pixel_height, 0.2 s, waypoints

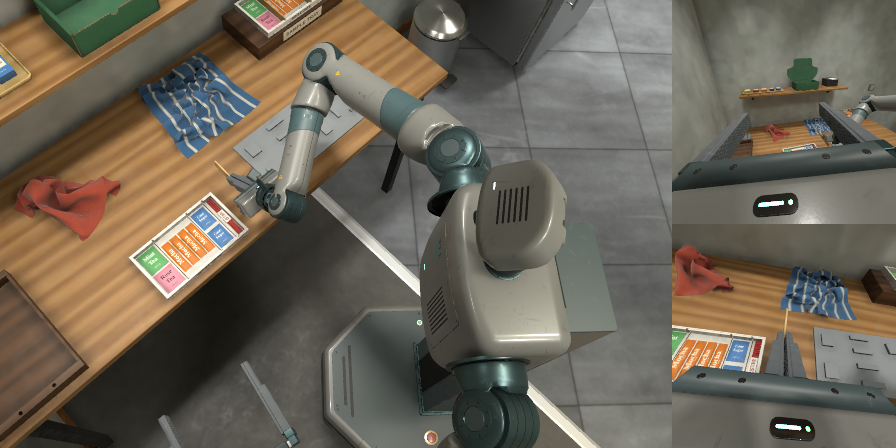R -168 1376 727, -57 60 56, 70 0 71, 3. L -122 908 113, -55 7 83, 83 -12 55, 128. Base. Camera 1496, 7 91 40, 100 -8 0

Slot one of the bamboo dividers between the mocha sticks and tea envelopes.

R200211111500500501497 L208396589500500500500 B500500500
